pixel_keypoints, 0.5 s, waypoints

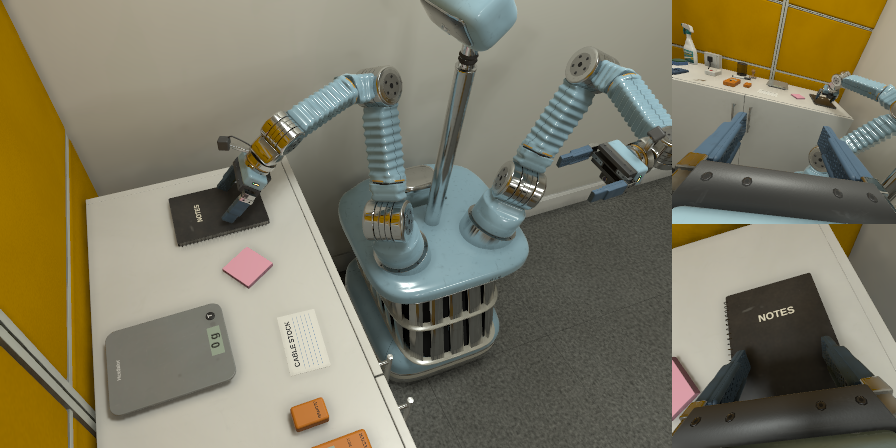R -254 -54 1168, -63 62 46, -25 -73 64, 94. L 500 -96 1032, -94 30 -18, -34 -74 58, 94. Camera 872, 1 -66 -75

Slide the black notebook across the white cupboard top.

R435406510411484511404434510 L789405500
